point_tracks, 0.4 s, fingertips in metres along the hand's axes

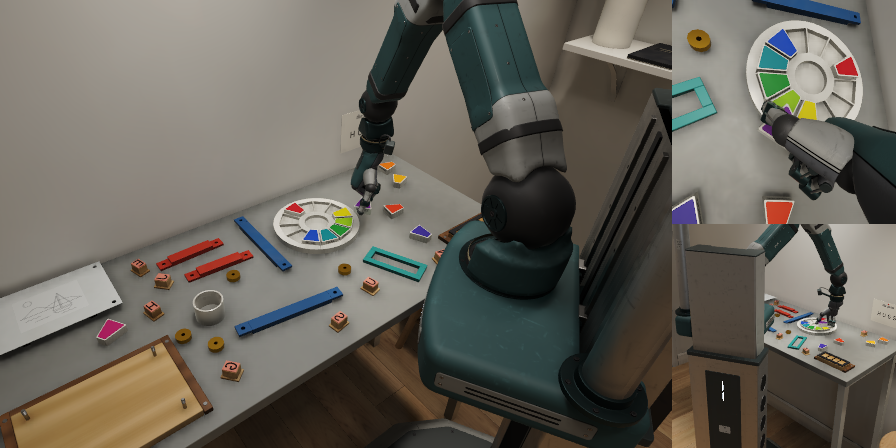R 112 -51 1106, 57 70 43, -81 40 42, 0, tips 78 80 78, 23 42 61, 6 40 64. Base. Camera 672, 3 -80 -60
0: (354.4, 162.8, 1.054)
1: (386.5, 199.5, 1.102)
2: (379.2, 203.1, 1.111)
3 thumb: (0.078, 0.080, 0.078)
4 index: (0.023, 0.042, 0.061)
5 middle: (0.006, 0.040, 0.064)
base: (0.000, 0.000, 0.000)

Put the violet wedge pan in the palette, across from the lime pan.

0: (316.5, 165.1, 1.044)
1: (342.3, 213.0, 1.056)
2: (336.8, 214.4, 1.072)
3 thumb: (0.069, 0.084, 0.079)
4 index: (0.022, 0.042, 0.061)
